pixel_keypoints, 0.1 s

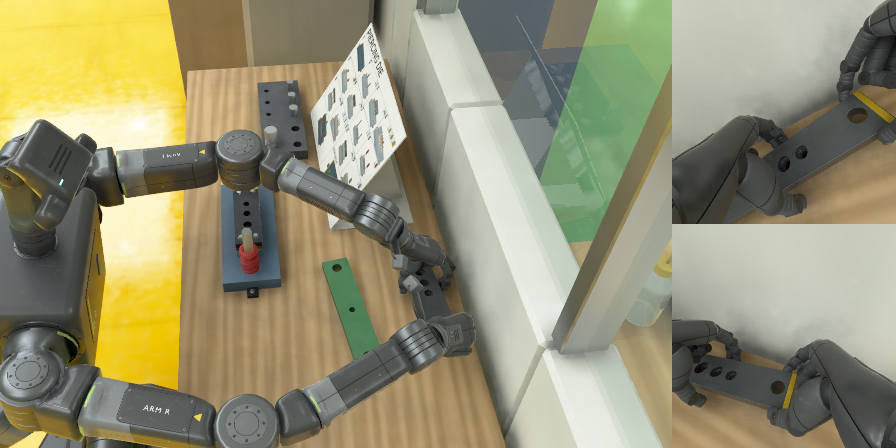R 204 197 1335, -14 13 98, 98 -14 16, 30, tips 14 18 124, 14 82 125, 6 45 63, -10 43 56, -22 42 51. L 183 127 1430, 1 74 67, -98 14 -15, 71, tips 15 -4 124, 24 -90 125, 7 -90 126, -10 -40 66, -22 -39 60. Base. Camera 1163, 1 -67 -74

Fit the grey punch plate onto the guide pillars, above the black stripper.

R623650498595650499612646497t506545483i506456485m500500500r500500500l500500500 L591529502566595502605586501t500495500i500505500m500505500r500500500l500500500 B500500500
